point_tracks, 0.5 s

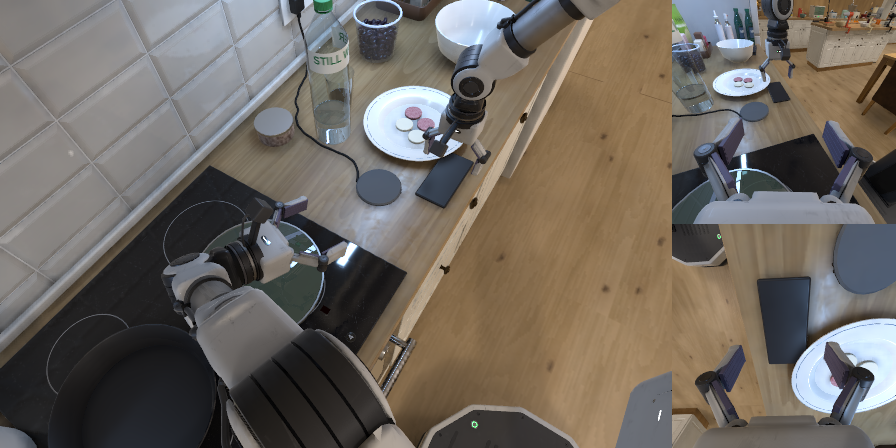R 241 -132 859, 6 53 85, -82 -46 34, 96. L -18 0 660, 79 -37 49, 59 67 -46, 96. Camera 729, -5 -53 -85
0: (462.4, 116.8, 0.758)
1: (476.7, 171.4, 0.840)
2: (425.6, 149.0, 0.879)
10: (257.9, 253.4, 0.601)
11: (345.8, 248.2, 0.633)
12: (303.8, 200.0, 0.686)

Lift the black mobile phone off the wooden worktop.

0: (456.1, 130.3, 0.771)
1: (468.4, 181.6, 0.855)
2: (422.1, 160.8, 0.891)
10: (257.8, 253.6, 0.601)
11: (345.8, 248.4, 0.633)
12: (303.7, 200.1, 0.686)
